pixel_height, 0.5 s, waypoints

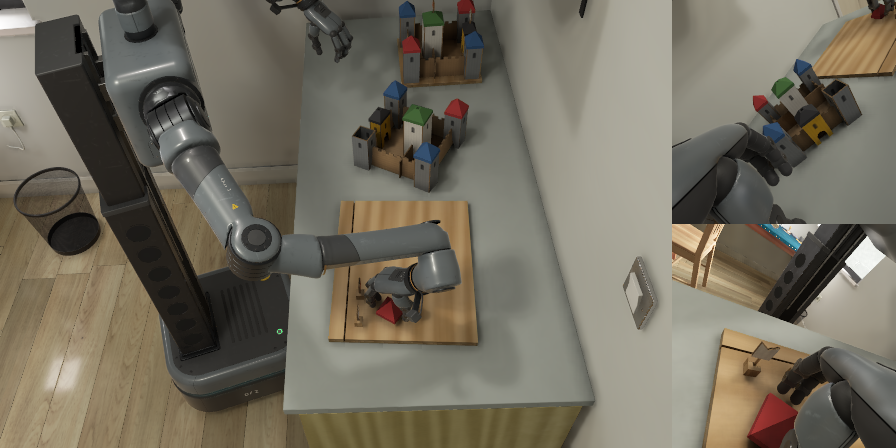R 20 1189 738, 0 100 0, -81 0 58, 62, tips 17 8 124, 27 86 125, 6 86 125, -13 40 67. L -106 1040 1467, 1 100 0, -86 0 51, 45, tips 17 -16 123, 26 -78 124, 6 -78 124, -15 -78 121. Base. Camera 1232, -6 77 64, 100 8 0

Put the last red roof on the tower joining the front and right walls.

R389309034500500500493t500505500i500498500m500494500r500500499 L328052192500500500501t500500500i500500500m500500500r500499500 B500500500
